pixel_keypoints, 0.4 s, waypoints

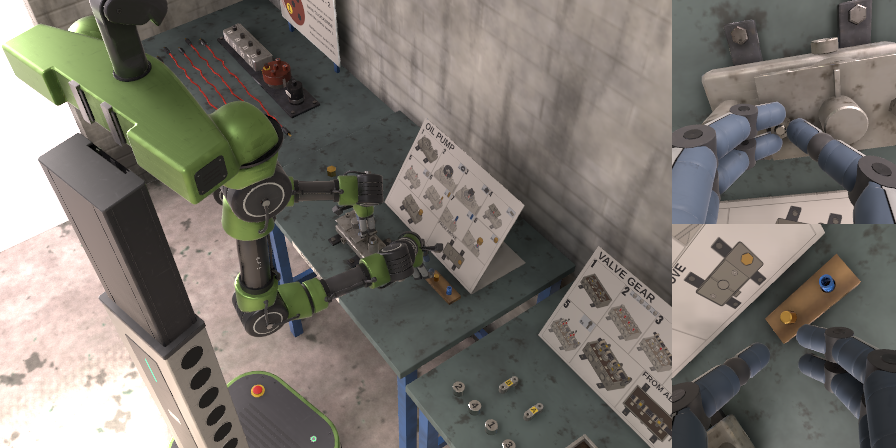R 239 108 1971, 43 37 82, 0 91 -41, 19, tips 0 -19 146, 12 17 147, -12 17 147. L 79 16 2110, 7 68 73, -30 -69 66, 1, tips 0 11 144, 12 -8 146, -12 -8 145. Base. Camera 2517, -8 -66 -75

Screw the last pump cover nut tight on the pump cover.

R573536500588547501589571499t500500500i500501500m500500500 L526464499529505498526509502t500494498i500503499m500502499 B500500500
